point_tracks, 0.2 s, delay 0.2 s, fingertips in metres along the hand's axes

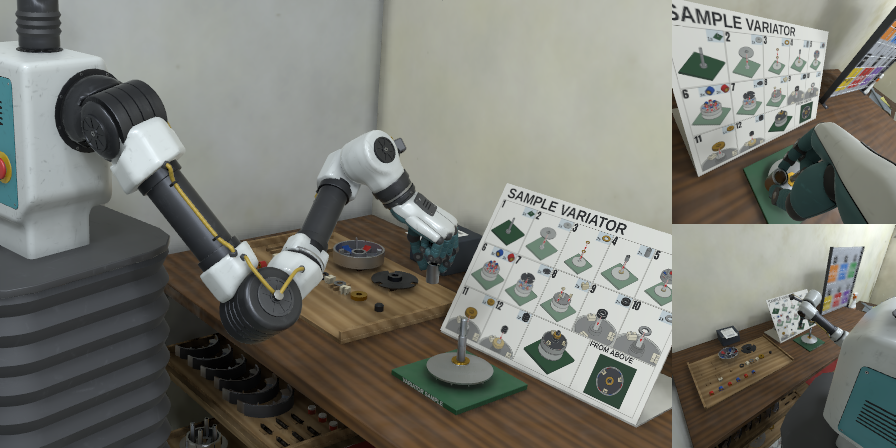R 163 68 1631, 2 86 51, 95 14 -27, 8, tips 15 31 124, 15 63 125, 7 45 63, -10 42 56, -22 41 51. Base. Camera 761, 4 -95 -32
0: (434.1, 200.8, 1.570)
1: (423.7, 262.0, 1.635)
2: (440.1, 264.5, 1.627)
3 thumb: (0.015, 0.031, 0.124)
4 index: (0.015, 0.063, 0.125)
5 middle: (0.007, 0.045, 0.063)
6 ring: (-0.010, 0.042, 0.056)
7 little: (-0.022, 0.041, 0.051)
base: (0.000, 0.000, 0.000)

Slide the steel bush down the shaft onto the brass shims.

0: (460.5, 210.5, 1.500)
1: (457.6, 275.0, 1.562)
2: (468.1, 278.4, 1.550)
3 thumb: (0.016, 0.042, 0.121)
4 index: (0.017, 0.053, 0.122)
5 middle: (0.007, 0.046, 0.063)
6 ring: (-0.010, 0.042, 0.057)
